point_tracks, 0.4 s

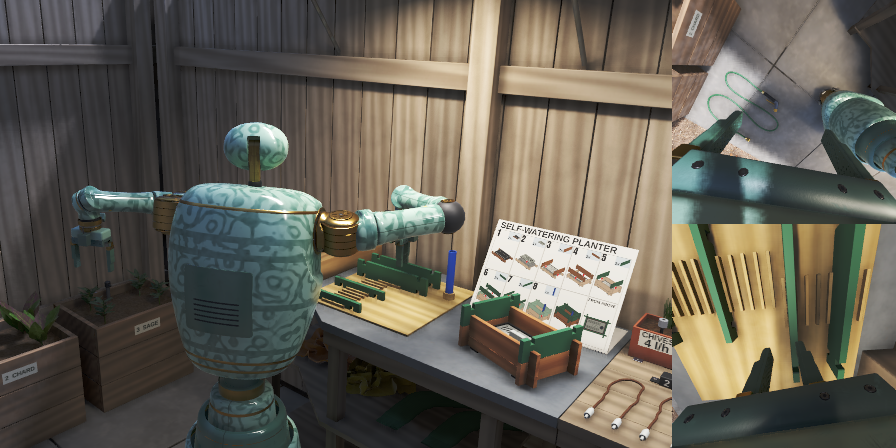R 216 122 2035, -2 96 28, 53 -23 82, 32. L -756 129 1950, -3 96 29, 96 11 -25, 110. Base. Camera 813, 3 -96 -29
0: (403.1, 225.0, 2.001)
1: (397.7, 262.5, 2.013)
2: (404.8, 258.1, 2.056)
10: (89.6, 227.7, 1.916)
11: (111.0, 266.9, 1.934)
12: (75.1, 261.9, 1.967)
base: (0.000, 0.000, 0.000)

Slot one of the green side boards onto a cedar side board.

0: (393.5, 225.7, 2.045)
1: (387.3, 262.2, 2.060)
2: (396.2, 258.3, 2.098)
10: (89.6, 227.7, 1.915)
11: (111.0, 266.9, 1.934)
12: (75.1, 261.9, 1.967)
